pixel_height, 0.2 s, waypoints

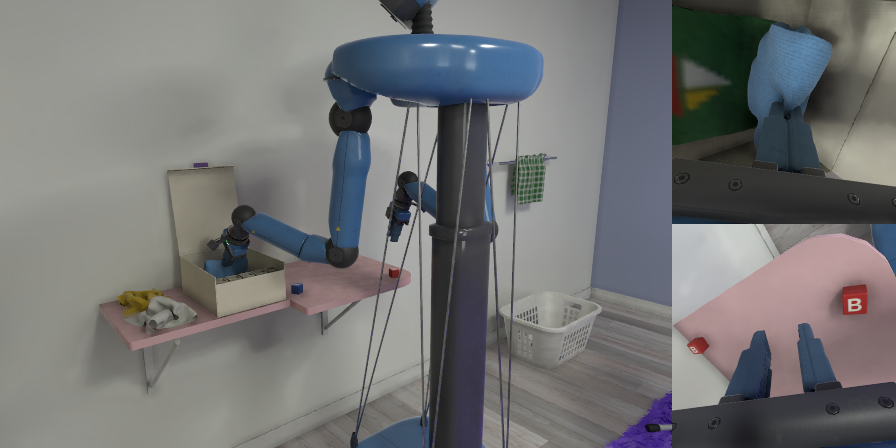R 206 416 1736, -20 94 27, 26 32 -91, 28. L -366 443 1518, -39 77 51, -46 -64 61, 4. Base. Camera 556, 0 21 98, 100 1 0

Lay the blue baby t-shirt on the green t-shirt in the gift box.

R392235139 L228264104495500497498 B500500500
